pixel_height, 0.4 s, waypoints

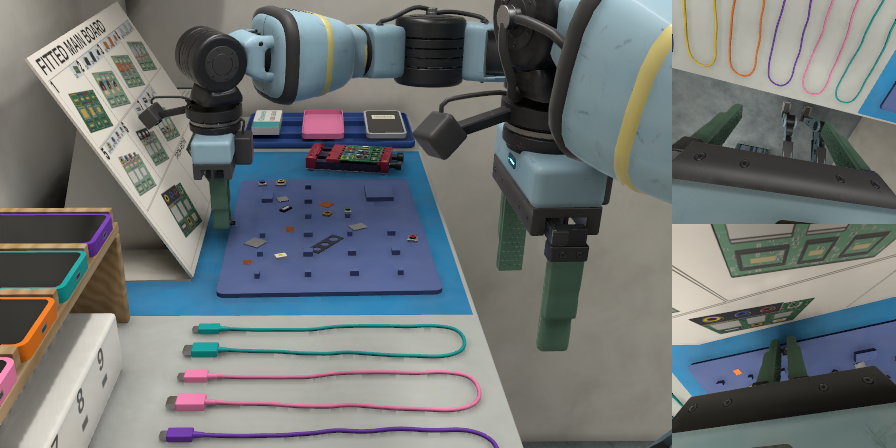R -151 396 901, 0 100 1, -3 -1 100, 10. L 149 284 502, 0 100 0, -4 0 100, 110. Base. Camera 426, 0 41 91, 100 0 0

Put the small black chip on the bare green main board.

R226205041500497500498 L528290142 B500500500
